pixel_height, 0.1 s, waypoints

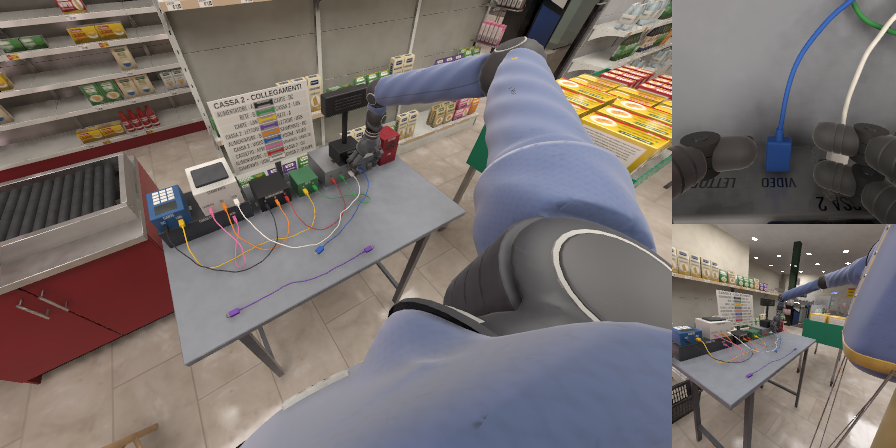R 123 729 942, -12 99 3, -86 -9 -51, 40, tips 0 -31 159, 15 29 160, -15 33 160. Base. Head -36 50. Camera 786, 0 77 64, 100 0 0

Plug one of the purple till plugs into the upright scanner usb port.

R370171087500511500498t500500500i500501500m500496500 B500501500 E503500
